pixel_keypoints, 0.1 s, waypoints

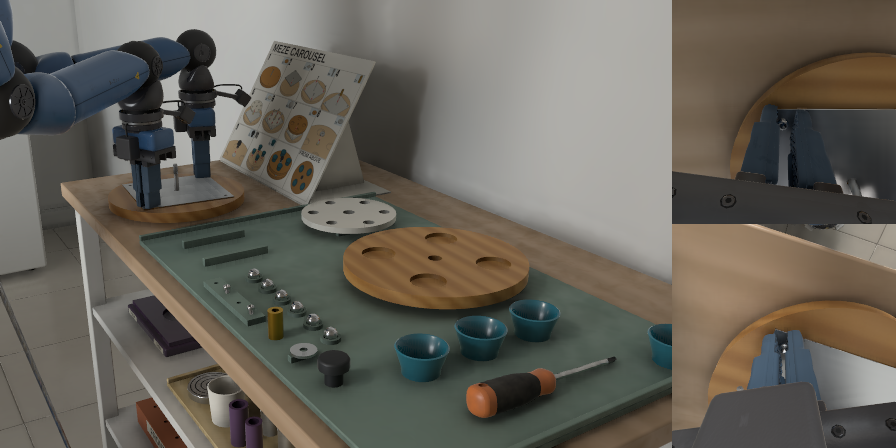R -316 -42 1284, 0 94 34, -85 -18 49, 8. L -256 -104 1455, -1 94 34, 29 32 -90, 14. Base. Camera 429, 0 -94 -34

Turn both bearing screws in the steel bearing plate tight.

R307357500317464502309461499 L363325500367420505366416496 B501501500
